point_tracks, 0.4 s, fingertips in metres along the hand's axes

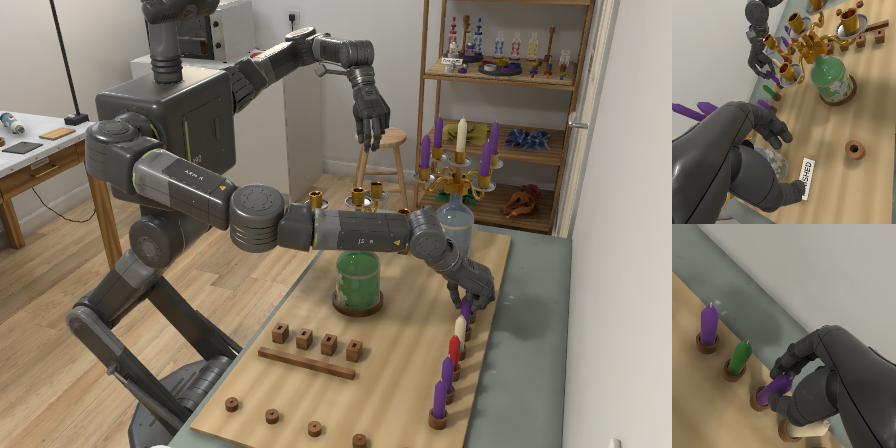R 268 162 1183, 1 78 63, 100 0 -2, 13, tips 15 31 124, 25 57 126, 7 60 125, -10 40 62, -21 40 56. L 75 -203 1449, 2 88 48, -32 -45 83, 45, tips 15 -16 124, 24 -76 125, 6 -77 125, -10 -40 66, -22 -39 59. Base. Camera 1571, -2 -88 -48
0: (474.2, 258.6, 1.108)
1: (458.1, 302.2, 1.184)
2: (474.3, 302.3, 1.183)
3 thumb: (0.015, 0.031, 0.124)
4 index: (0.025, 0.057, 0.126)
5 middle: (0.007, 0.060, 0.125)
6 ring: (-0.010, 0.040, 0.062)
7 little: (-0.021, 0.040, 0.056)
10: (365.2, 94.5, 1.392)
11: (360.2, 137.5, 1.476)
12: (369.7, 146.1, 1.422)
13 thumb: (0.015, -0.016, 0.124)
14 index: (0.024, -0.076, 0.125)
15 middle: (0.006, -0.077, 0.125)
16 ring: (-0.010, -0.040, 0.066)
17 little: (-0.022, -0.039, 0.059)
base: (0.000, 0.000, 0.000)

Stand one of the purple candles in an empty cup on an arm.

0: (461.8, 225.4, 1.080)
1: (449.6, 272.4, 1.155)
2: (459.6, 272.4, 1.155)
3 thumb: (0.017, 0.042, 0.121)
4 index: (0.023, 0.051, 0.124)
5 middle: (0.006, 0.055, 0.124)
6 ring: (-0.010, 0.041, 0.057)
7 little: (-0.021, 0.040, 0.053)
10: (365.1, 94.5, 1.392)
11: (360.2, 137.5, 1.476)
12: (369.7, 146.1, 1.422)
16 ring: (-0.010, -0.040, 0.065)
17 little: (-0.021, -0.039, 0.059)
